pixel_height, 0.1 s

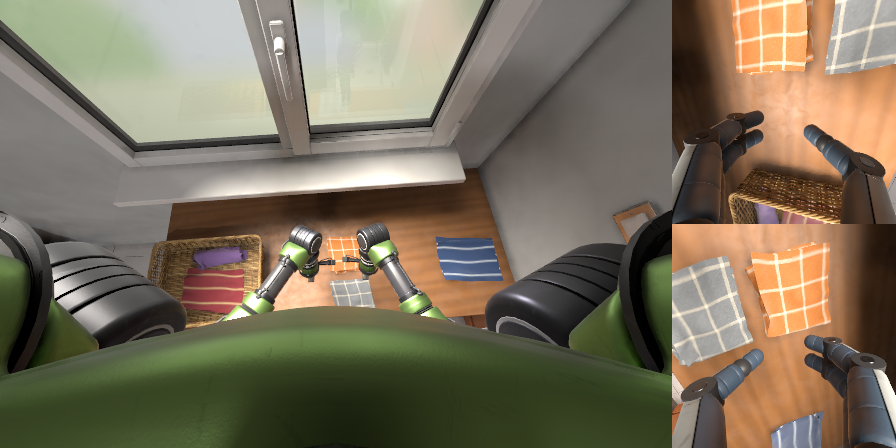R 105 926 210, 0 97 23, 1 -23 97, 44, tips 0 -31 145, 12 30 146, -12 30 147. L -86 924 201, 1 97 23, -1 23 -97, 44, tips 0 31 145, 12 -30 147, -12 -30 147. Base. Head 0 69. Camera 1071, 0 93 36, 100 0 0

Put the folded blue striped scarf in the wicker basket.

R363260146t500500500i500500500m500500500 L312263147500500500501t500500500i500500500m500500500 B505439492
